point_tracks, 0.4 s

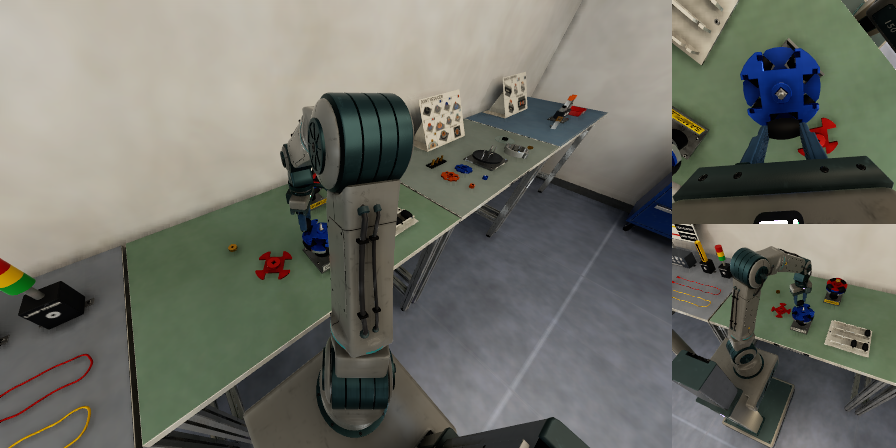R -98 -9 722, 0 73 69, -13 68 -72, 43. Base. Camera 634, 0 -73 -69
0: (300.8, 189.4, 0.640)
1: (306.7, 214.0, 0.745)
2: (302.2, 227.1, 0.699)
base: (0.000, 0.000, 0.000)

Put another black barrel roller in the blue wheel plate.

0: (301.0, 191.6, 0.644)
1: (306.5, 217.0, 0.744)
2: (303.0, 227.4, 0.708)
